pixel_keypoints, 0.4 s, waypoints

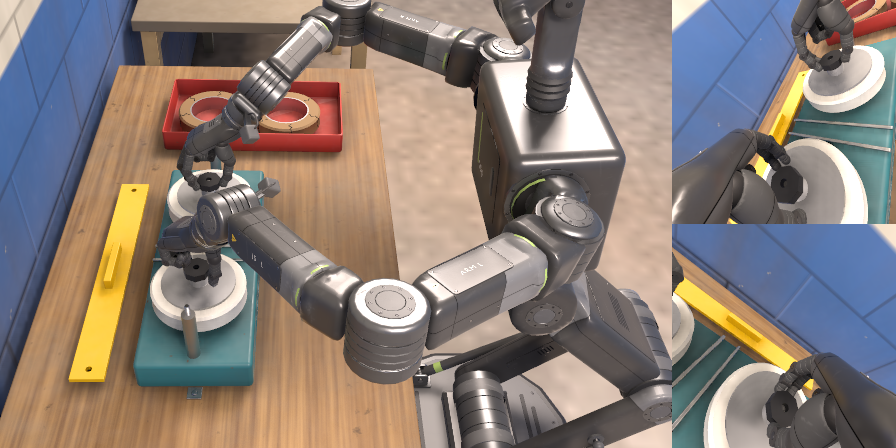R -234 -80 1414, -3 74 67, -100 -1 -4, 34, tips 14 24 124, 25 71 125, 7 75 125, -10 40 66, -21 39 59. L -227 73 1250, -4 74 67, 77 45 -45, 54, tips 15 -13 125, 23 -81 126, 6 -82 125, -10 -40 66, -21 -39 59. Base. Camera 1851, 4 -73 -68

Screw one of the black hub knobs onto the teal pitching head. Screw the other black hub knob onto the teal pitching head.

R369354501384436498366430504t507534487i496481495m499478492r500500495l501500497 L355484500377581500347549500t500500500i500500500m501500500r500500500l501499500 B500500500
